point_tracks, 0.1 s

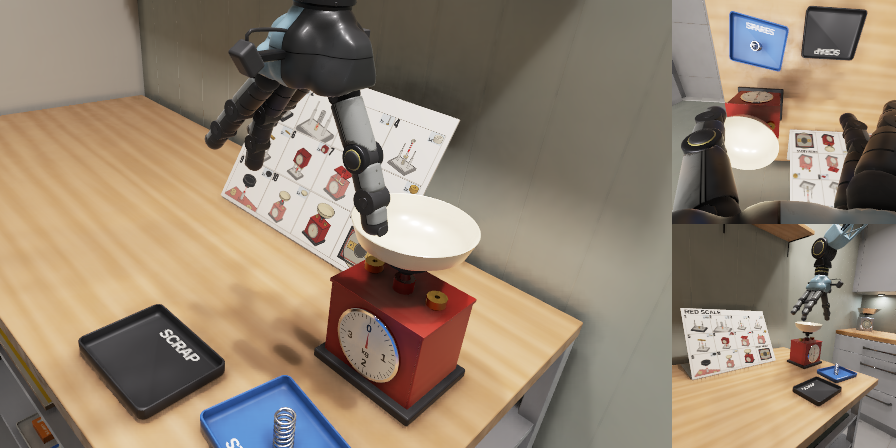R -29 -46 574, -10 87 49, -72 -40 57, 152, tips 0 -93 176, 30 125 157, 0 90 178, -30 125 157. Camera 514, 9 -87 -49
0: (316.8, 65.5, 0.516)
1: (369.1, 210.8, 0.526)
2: (255.9, 153.2, 0.623)
3: (0.000, -0.093, 0.176)
4: (0.030, 0.125, 0.157)
5: (0.000, 0.090, 0.178)
6: (-0.030, 0.125, 0.157)

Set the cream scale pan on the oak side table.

0: (343.5, 67.1, 0.521)
1: (373.6, 217.3, 0.515)
2: (298.4, 150.1, 0.644)
3: (0.000, -0.092, 0.176)
